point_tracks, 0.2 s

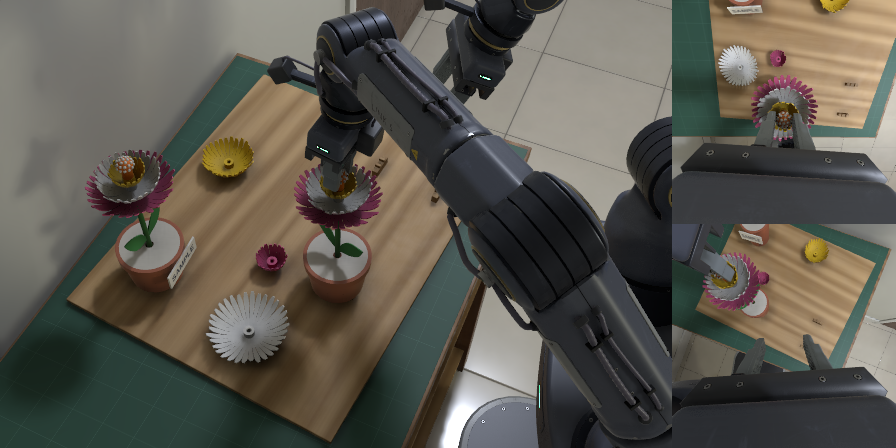R 133 -163 1109, -42 55 72, -2 -80 59, 54. L 3 -66 1069, -9 55 83, 48 -70 52, 24. Base. Camera 1087, 0 -59 -80
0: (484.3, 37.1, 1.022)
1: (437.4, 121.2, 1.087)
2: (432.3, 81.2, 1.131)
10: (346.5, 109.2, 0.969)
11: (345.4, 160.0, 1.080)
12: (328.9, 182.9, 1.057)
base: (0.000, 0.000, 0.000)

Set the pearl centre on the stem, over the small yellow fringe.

0: (483.3, 36.6, 1.023)
1: (436.4, 120.8, 1.087)
2: (431.4, 80.8, 1.132)
10: (345.2, 109.2, 0.971)
11: (343.4, 163.2, 1.079)
12: (330.3, 181.4, 1.060)
